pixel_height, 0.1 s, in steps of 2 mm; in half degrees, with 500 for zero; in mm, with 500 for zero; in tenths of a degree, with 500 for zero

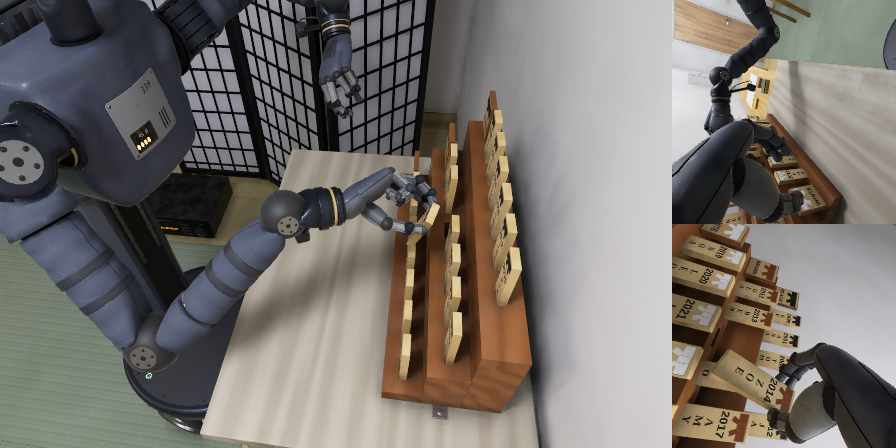R 112 554 489, 89 30 -35, 42 -24 87, 30, tips 15 25 124, 24 70 125, 7 70 125, -10 42 56, -22 42 51. L 5 588 848, 48 84 -24, 45 0 89, 44, tips 15 -17 124, 24 -76 125, 7 -76 125, -9 -40 66, -21 -39 59. Base. Camera 1585, -4 76 65, 100 5 0

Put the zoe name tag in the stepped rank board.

R433200515489489492485t504530490i498485495m499485495r500501500l500500500 L351103499t500500500i500500500m500500500r500500499l500500500 B500500500
